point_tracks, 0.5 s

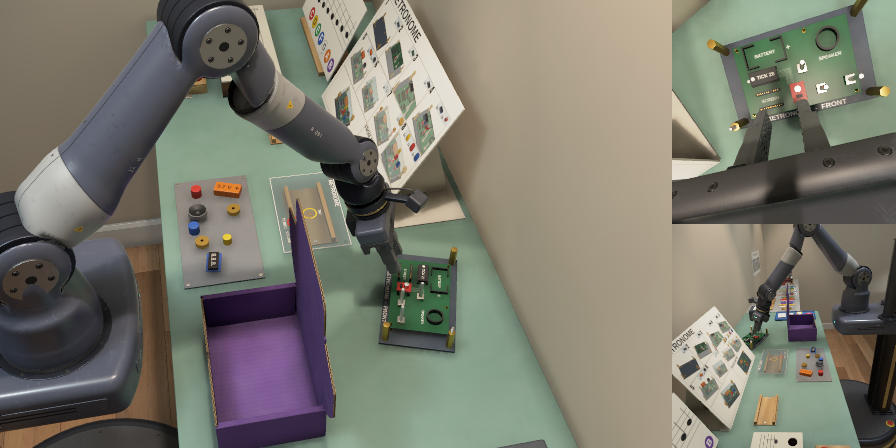R 96 55 1309, 34 68 64, -10 71 -70, 30. Base. Camera 1054, 3 -70 -71
0: (370.3, 206.0, 1.231)
1: (393.9, 245.3, 1.326)
2: (392.4, 267.8, 1.291)
base: (0.000, 0.000, 0.000)

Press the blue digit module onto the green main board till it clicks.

0: (313.8, 171.9, 1.282)
1: (337.2, 207.2, 1.388)
2: (335.6, 236.8, 1.338)
